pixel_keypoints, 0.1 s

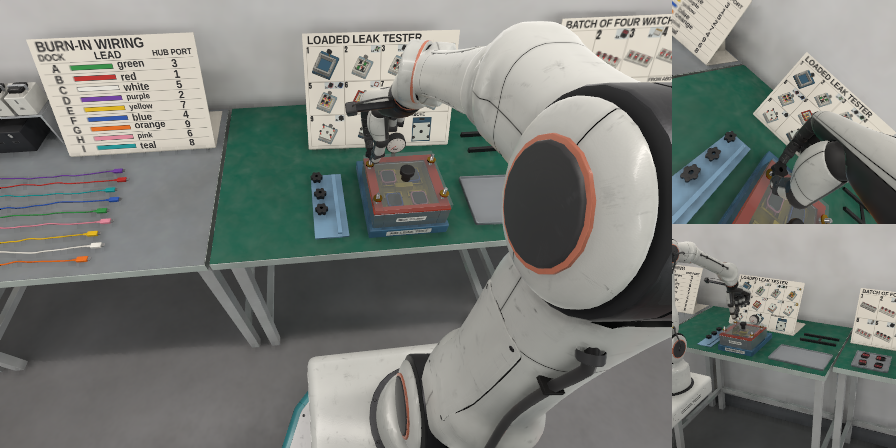R 87 -175 782, 0 60 80, -23 -78 58, 11, tips 22 44 176, 22 88 178, 9 64 89, -14 60 79, -31 59 72. Base. Head -6 54. Camera 673, 0 -59 -81

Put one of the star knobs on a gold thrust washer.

R539322504535394507534385499t501511497i501491498m500499501r500500499l501499500 B500500500 E500500
